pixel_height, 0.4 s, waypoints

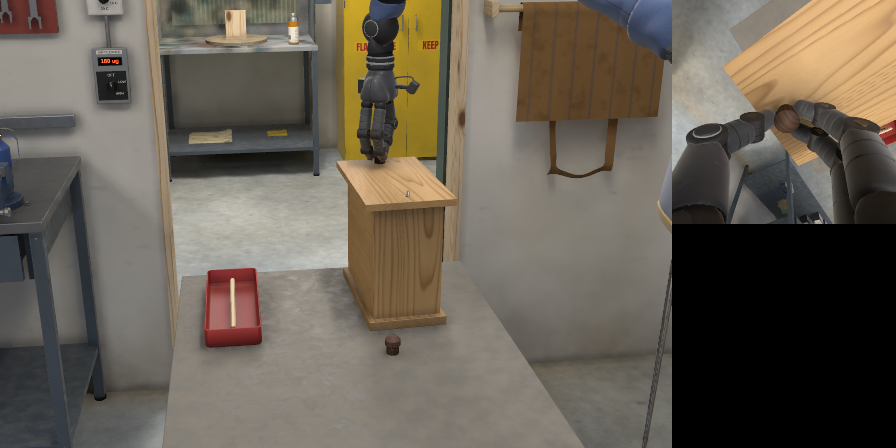R 92 497 1844, 0 100 -2, -43 -1 -90, 18, tips 0 -20 176, 15 20 178, -15 19 177. Base. Camera 797, 0 34 94, 100 1 0

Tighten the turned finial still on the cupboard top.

R380149301500545499486t500522490i500483493m500486494 B500500500
